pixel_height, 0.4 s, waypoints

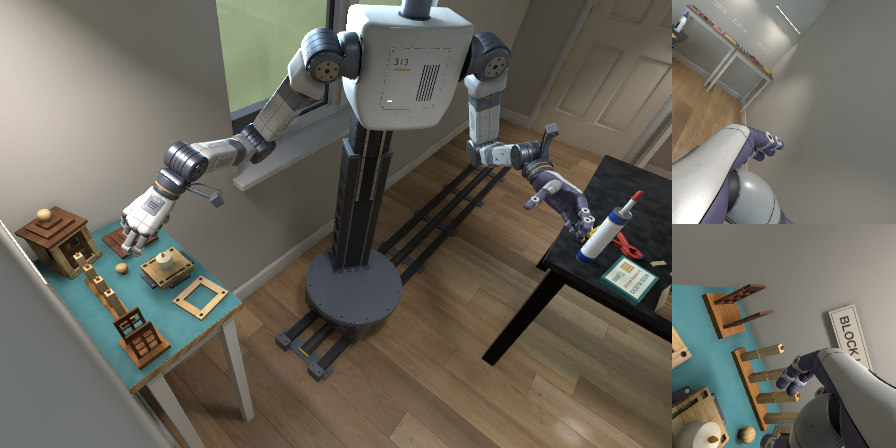R -398 666 584, -45 89 7, -30 -7 -95, 50, tips 15 14 124, 24 79 125, 6 80 126, -10 41 65, -21 39 59. L 517 496 570, -54 13 -83, -83 1 55, 96, tips 15 12 123, 21 -106 124, 4 -106 125, -13 -107 122, -28 -104 102. Base. Camera 815, 6 70 71, 100 -8 0

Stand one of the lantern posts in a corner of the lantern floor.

R103285139515543522501t500499500i500501500m500500500r500500500l501500500 L556216319 B500500500
